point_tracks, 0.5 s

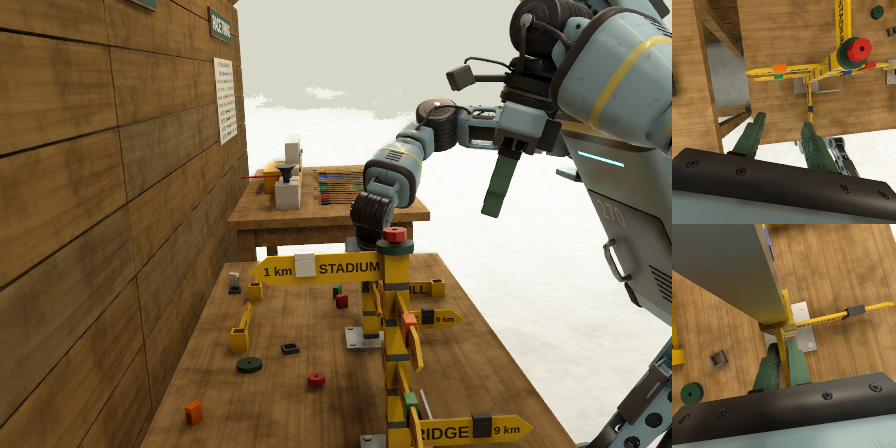R 78 131 1376, 2 75 66, 100 -5 3, 12. L 193 -28 756, -24 92 31, 27 -24 93, 47. Base. Camera 610, -4 -97 -23
0: (370.9, 242.6, 1.297)
1: (362.5, 281.9, 1.376)
2: (376.8, 281.2, 1.377)
10: (524.8, 104.7, 0.719)
11: (493.0, 195.1, 0.787)
12: (491.1, 206.2, 0.724)
base: (0.000, 0.000, 0.000)

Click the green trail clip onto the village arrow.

0: (371.0, 237.2, 1.286)
1: (359.8, 277.4, 1.365)
2: (379.7, 276.4, 1.366)
10: (524.3, 104.9, 0.719)
11: (492.6, 195.2, 0.787)
12: (490.7, 206.4, 0.725)
